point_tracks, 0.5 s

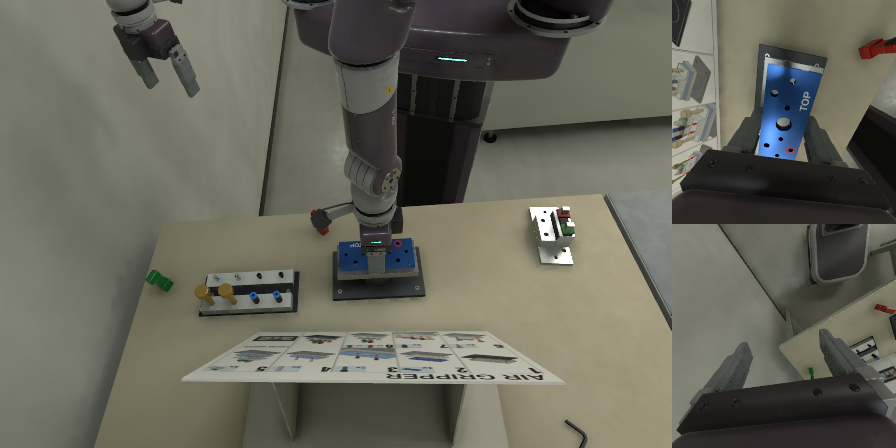R -328 -279 787, 11 58 81, 91 27 -31, 94. L 73 52 735, 10 59 81, 0 -81 59, 58. Base. Camera 719, -10 -58 -81
0: (139.6, 23.7, 0.690)
1: (148.1, 78.6, 0.804)
2: (193.1, 87.6, 0.769)
10: (373.2, 211.9, 0.638)
11: (373.2, 233.9, 0.758)
12: (375.7, 269.5, 0.712)
base: (0.000, 0.000, 0.000)

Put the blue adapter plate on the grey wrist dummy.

0: (139.6, 23.6, 0.690)
1: (148.1, 78.6, 0.805)
2: (193.1, 87.6, 0.770)
10: (373.9, 213.3, 0.641)
11: (374.1, 237.1, 0.758)
12: (376.2, 268.0, 0.718)
